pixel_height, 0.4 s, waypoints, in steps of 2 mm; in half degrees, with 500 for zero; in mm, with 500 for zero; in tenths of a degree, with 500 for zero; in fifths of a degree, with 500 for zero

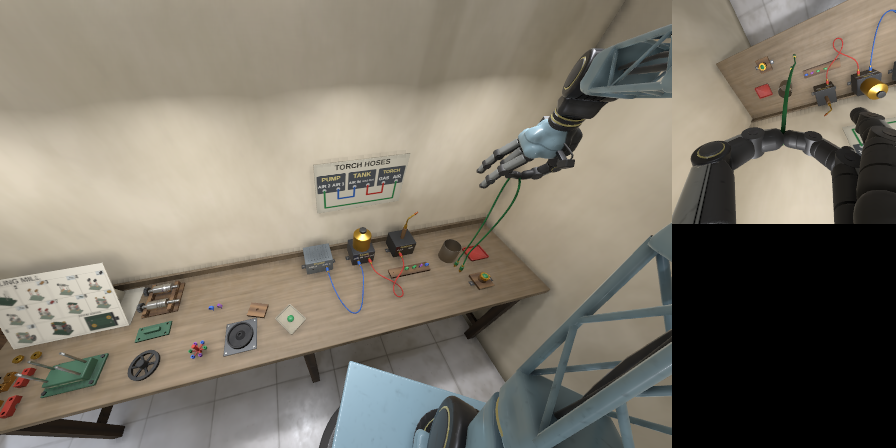R 542 369 568, 13 96 23, -98 8 19, 0, tips 0 -12 159, 30 95 176, 0 8 161, -30 94 176. Base. Head 15 45. Camera 1814, 0 71 71, 100 0 0

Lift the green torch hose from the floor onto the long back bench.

R518175723500501500500t500513492i500499500m500480487r500500500 B500500500
